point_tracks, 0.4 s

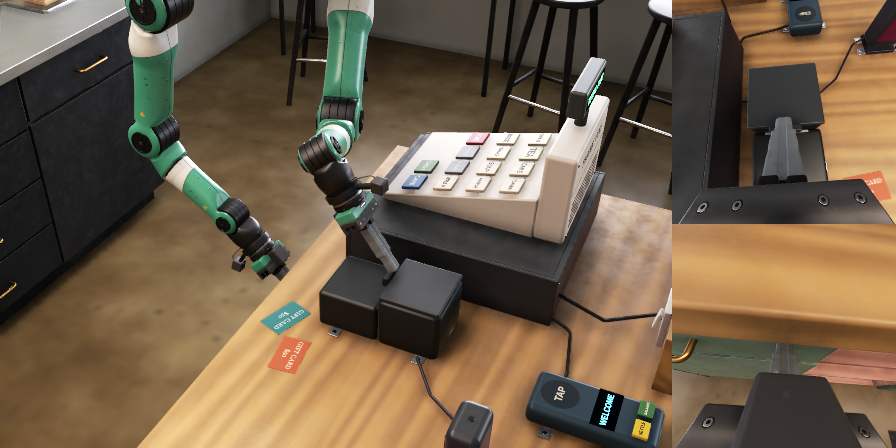R -65 164 1805, 65 74 14, -44 52 -73, 0. L 101 74 1515, 53 81 26, -44 53 -73, 0. Base. Camera 1270, -1 -81 -58
0: (268.7, 257.8, 1.789)
1: (307.5, 295.7, 1.813)
2: (303.2, 301.2, 1.798)
10: (355.8, 210.3, 1.483)
11: (388.1, 266.5, 1.507)
12: (392.4, 260.4, 1.522)
base: (0.000, 0.000, 0.000)

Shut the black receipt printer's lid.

0: (246.7, 246.3, 1.800)
1: (289.2, 279.3, 1.841)
2: (275.5, 295.5, 1.796)
10: (348.7, 193.6, 1.470)
11: (376.3, 257.6, 1.477)
12: (390.7, 237.9, 1.525)
